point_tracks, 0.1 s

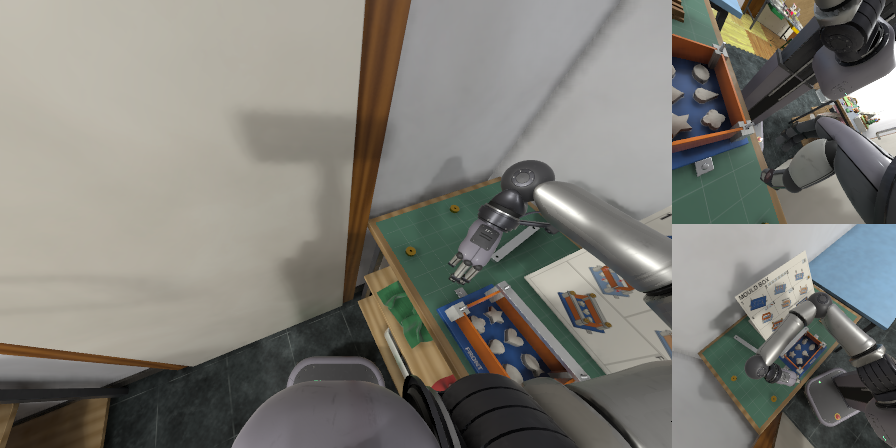R 268 96 475, 0 58 81, -66 61 -44, 36, tips 12 15 105, 20 64 106, 5 64 105, -9 34 56. Base. Head 0 54. Camera 1351, 0 -58 -81
0: (494.2, 238.6, 0.377)
1: (466.8, 259.3, 0.487)
2: (455.9, 278.0, 0.462)
3: (0.012, 0.015, 0.105)
4: (0.020, 0.064, 0.106)
5: (0.005, 0.064, 0.105)
6: (-0.009, 0.034, 0.056)
base: (0.000, 0.000, 0.000)
head: (-0.001, 0.949)

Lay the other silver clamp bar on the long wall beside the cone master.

0: (502.5, 233.3, 0.384)
1: (478.0, 258.3, 0.489)
2: (458.7, 269.3, 0.474)
6: (-0.009, 0.034, 0.055)
